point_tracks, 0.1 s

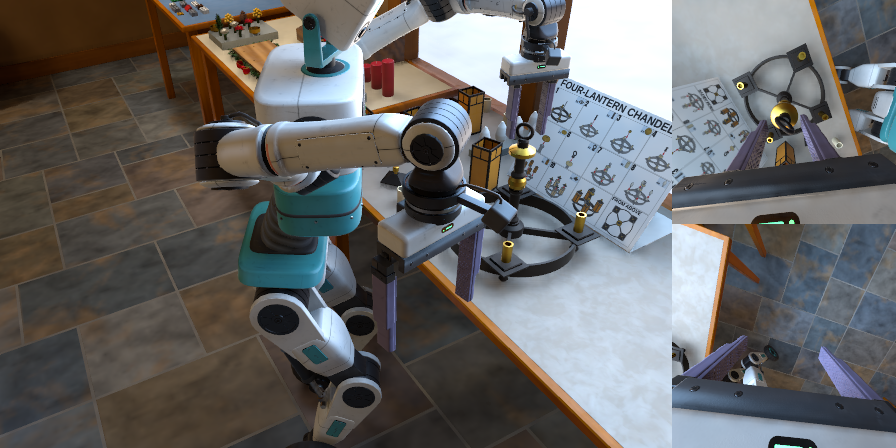R 118 116 778, 5 81 59, -79 39 -47, 128. L 410 -203 1300, 5 81 59, -98 16 -13, 58. Base. Camera 1701, -5 -81 -59
0: (430.1, 239.2, 0.708)
1: (465.8, 287.5, 0.813)
2: (382.9, 340.1, 0.744)
10: (532.6, 76.2, 1.229)
11: (507.7, 131.3, 1.295)
12: (541.5, 126.5, 1.305)
base: (0.000, 0.000, 0.000)

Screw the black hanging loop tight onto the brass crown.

0: (429.8, 239.1, 0.708)
1: (465.6, 287.4, 0.813)
2: (382.7, 340.0, 0.744)
10: (532.5, 76.0, 1.228)
11: (519.0, 131.6, 1.290)
12: (530.3, 126.0, 1.308)
